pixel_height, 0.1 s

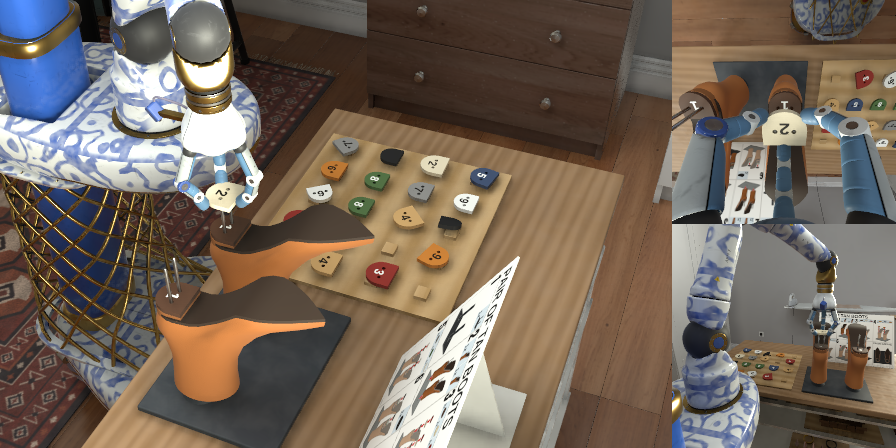R -176 838 1017, 1 100 -3, 81 1 59, 43, tips 0 -29 146, 26 15 146, -27 15 146. Base. Camera 1100, -1 66 75, 100 2 0

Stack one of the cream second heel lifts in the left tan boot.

R221198249500500500486t500514495i482491493m519490492
